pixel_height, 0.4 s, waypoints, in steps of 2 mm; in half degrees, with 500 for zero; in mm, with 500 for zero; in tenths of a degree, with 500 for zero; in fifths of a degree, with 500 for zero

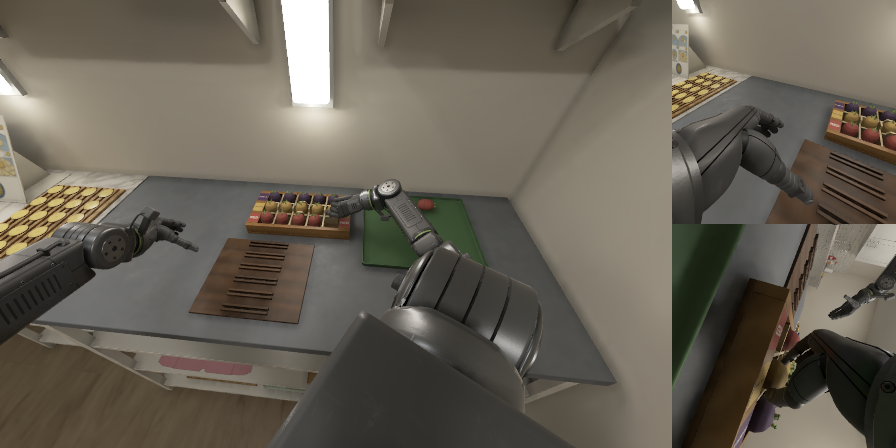R -7 558 626, -56 50 66, -76 -1 -64, 23, tips 13 14 105, 13 62 105, 6 37 53, -8 36 47, -18 35 42. L -347 440 395, 49 80 36, 66 -7 -75, 81, tips 13 10 103, 18 -89 104, 3 -90 105, -11 -90 102, -24 -88 86. Base. Head -54 45. Camera 1472, 0 71 70, 100 0 0

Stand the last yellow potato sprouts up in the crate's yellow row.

R333208457500500500512t500492500i500509500m500500505r500499503l500499503 L186236516 B500500500
